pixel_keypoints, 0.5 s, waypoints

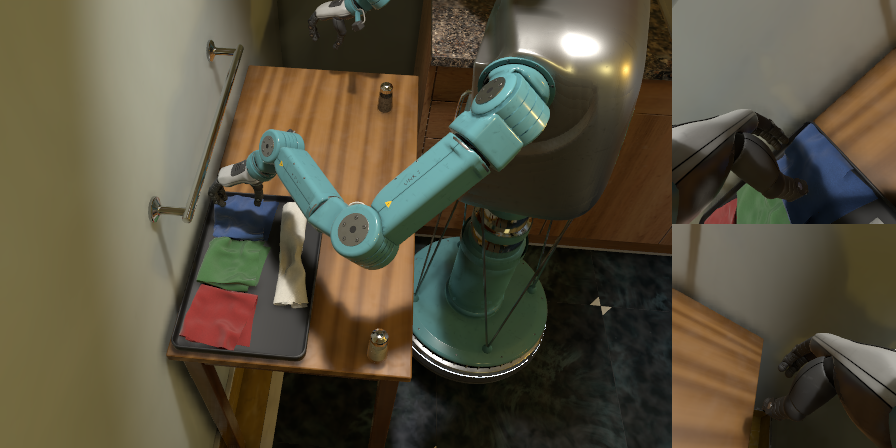R -27 -489 1582, -13 53 84, -88 -45 15, 45, tips 15 16 124, 21 77 125, 4 77 125. L -212 -54 1318, -3 59 81, 99 10 -4, 60, tips 15 -10 124, 21 -84 125, 4 -85 126. Base. Camera 1107, 0 -59 -81

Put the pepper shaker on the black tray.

R494169500499232500479219500t500500500i500499500m500499500 L416371499440433498403423502t500503500i500499500m500499500 B500500500
